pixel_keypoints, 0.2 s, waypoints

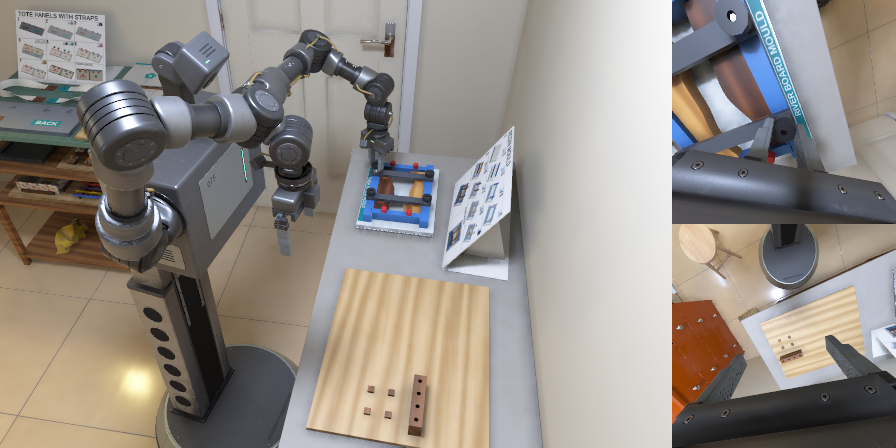R -75 11 1158, 1 74 67, 34 -64 69, 110. L 137 -203 1985, 2 73 68, -69 -48 54, 29. Base. Camera 1282, -1 -74 -67

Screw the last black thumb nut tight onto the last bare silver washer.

R458436500 L540368502535408500543414503 B500500500
